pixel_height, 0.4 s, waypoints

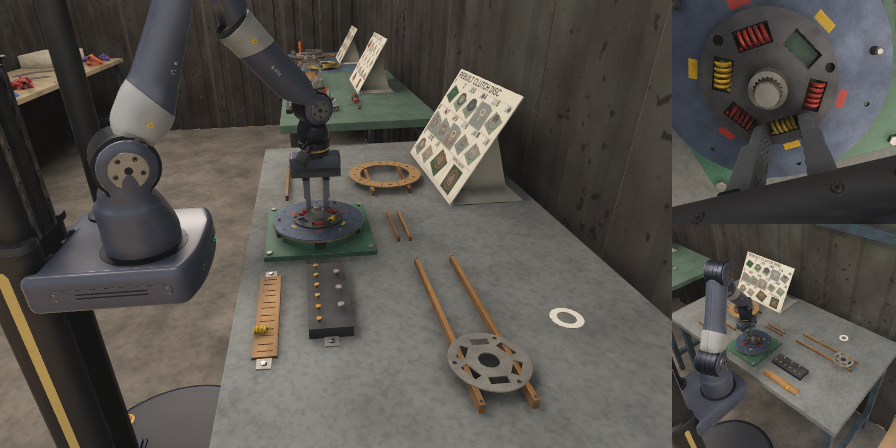R -57 444 973, 0 100 0, -100 0 -5, 29. Base. Camera 498, -1 46 89, 100 3 0

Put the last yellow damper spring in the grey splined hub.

R313194086 B500500500
